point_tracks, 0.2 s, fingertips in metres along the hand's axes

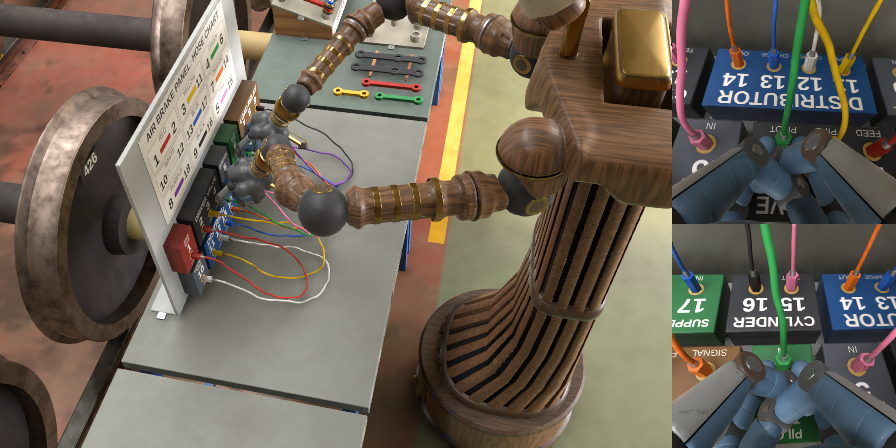R -264 -216 2150, -54 48 70, -72 18 -67, 0, tips 0 27 136, -29 1 100, 0 25 179, -25 0 179. L -303 -69 2033, -52 44 73, 47 86 -19, 0, tips 0 -28 135, -29 -2 100, 0 -25 178, -25 0 179. Base. Camera 1705, -4 -64 -77
0: (267.7, 130.6, 2.066)
1: (252.0, 152.4, 2.156)
2: (246.8, 153.1, 2.143)
3 thumb: (0.000, 0.027, 0.136)
4 index: (-0.029, 0.001, 0.100)
5 middle: (0.000, 0.025, 0.179)
6 ring: (-0.025, 0.000, 0.179)
10: (248.7, 179.0, 1.945)
11: (232.4, 202.1, 2.031)
12: (229.3, 196.2, 2.035)
13 thumb: (0.000, -0.028, 0.135)
14 index: (-0.029, -0.002, 0.100)
15 middle: (0.000, -0.025, 0.178)
16 ring: (-0.025, 0.000, 0.179)
base: (0.000, 0.000, 0.000)

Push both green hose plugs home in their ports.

0: (273.5, 131.9, 2.064)
1: (257.7, 153.3, 2.156)
2: (252.5, 154.0, 2.142)
3 thumb: (0.000, 0.034, 0.122)
4 index: (-0.025, 0.000, 0.114)
5 middle: (0.000, 0.024, 0.178)
10: (254.8, 180.9, 1.942)
11: (238.1, 203.3, 2.028)
12: (235.2, 197.3, 2.032)
13 thumb: (0.000, -0.034, 0.122)
14 index: (-0.025, 0.000, 0.113)
15 middle: (0.001, -0.025, 0.178)
